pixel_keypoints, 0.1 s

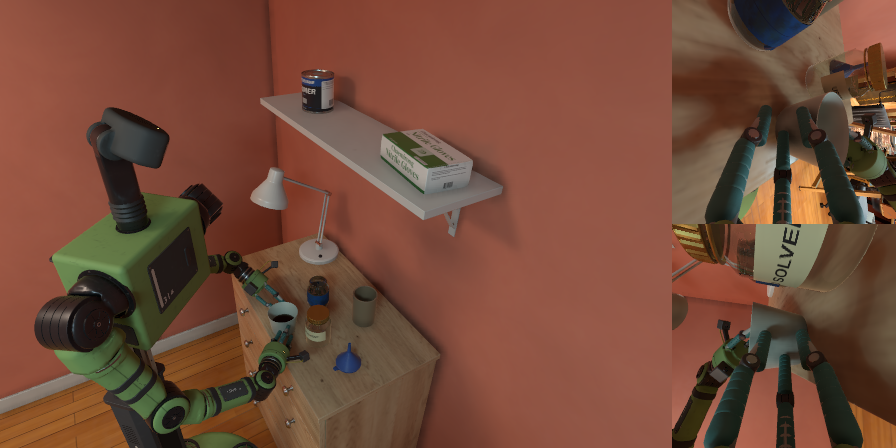R -163 355 1340, 18 -38 91, 65 74 18, 32. L -190 282 1439, 76 65 4, 49 -53 -69, 32. Camera 1071, 2 -84 -55

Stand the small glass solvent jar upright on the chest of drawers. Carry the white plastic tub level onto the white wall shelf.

R438694507444650507452664506 L420589496449618491442629497
